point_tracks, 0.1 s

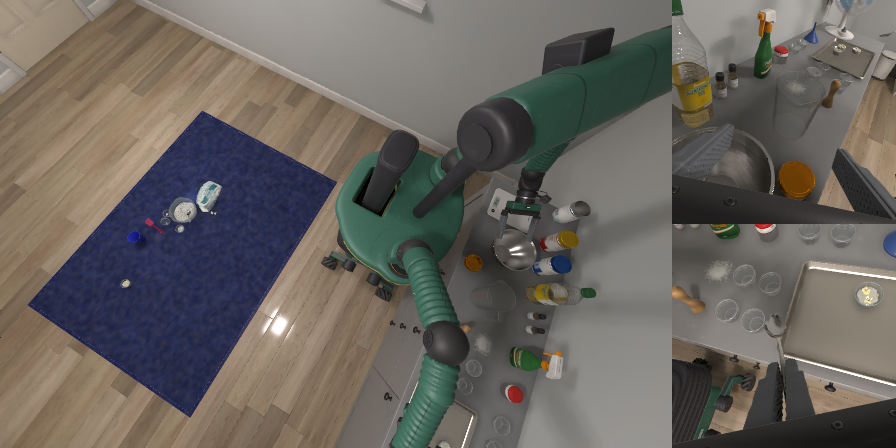R 278 617 847, 45 21 87, -2 97 -23, 6. L 731 53 1057, -10 96 26, -100 -10 0, 110. Base. Camera 2012, 4 -29 -95
0: (412.7, 428.2, 0.743)
1: (419.4, 406.3, 0.850)
2: (419.9, 415.5, 0.844)
10: (521.7, 207.4, 1.026)
11: (497.6, 234.5, 1.056)
12: (529.1, 237.6, 1.057)
base: (0.000, 0.000, 0.000)

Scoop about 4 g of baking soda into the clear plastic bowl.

0: (399.5, 436.0, 0.729)
1: (407.3, 415.9, 0.835)
2: (407.1, 423.2, 0.830)
10: (521.6, 207.4, 1.026)
11: (497.6, 234.4, 1.056)
12: (529.1, 237.6, 1.057)
